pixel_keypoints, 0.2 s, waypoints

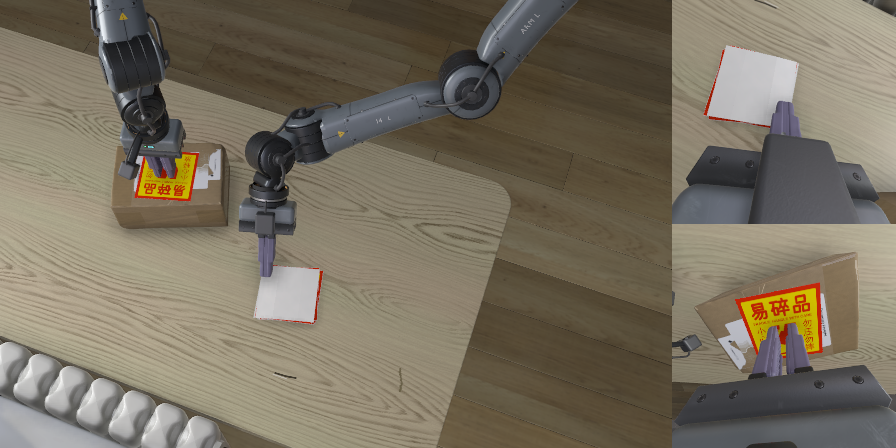R -302 -100 1404, 0 45 89, -100 -7 4, 12. L -124 79 1419, -6 95 31, -100 -7 4, 0. Camera 1325, 0 -45 -89

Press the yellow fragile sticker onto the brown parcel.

R316362505339418505321416505 L432468499424564499438565499
